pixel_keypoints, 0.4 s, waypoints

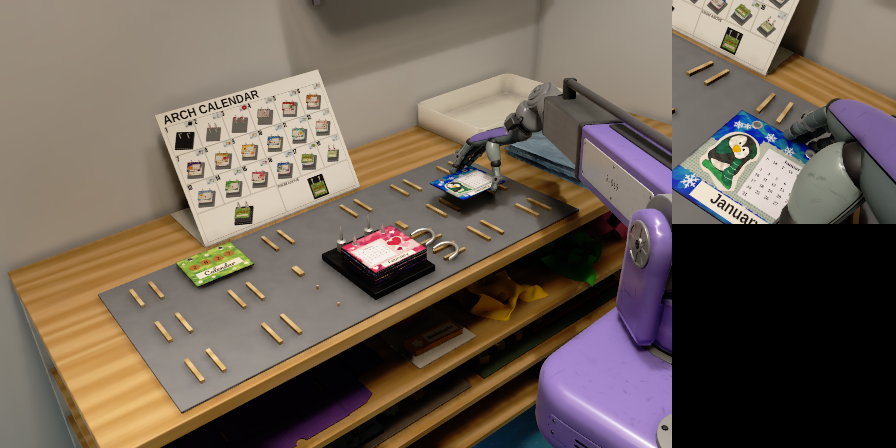R 307 -104 1532, -23 93 30, -67 -37 65, 93, tips 16 -11 121, 21 100 120, 4 108 122, -12 106 118, -28 98 100. Base. Camera 785, -6 -86 -51

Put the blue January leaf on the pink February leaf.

R627362448629456450592431449t497506501i500502501m500494501r500494502l500501499 B500500500
